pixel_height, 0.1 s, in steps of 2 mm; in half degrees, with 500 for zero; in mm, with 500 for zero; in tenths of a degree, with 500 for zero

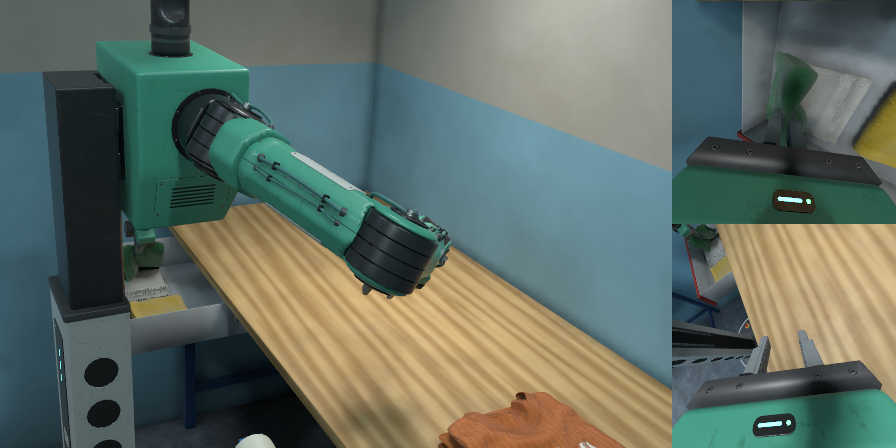R 130 689 1376, -30 77 56, 95 22 21, 42. L -501 899 1976, -24 86 46, 39 52 -76, 9. Base. Camera 1696, 2 37 93, 100 -6 0

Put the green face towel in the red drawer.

R379289503500500500500 L139250397505500503496 B500500500
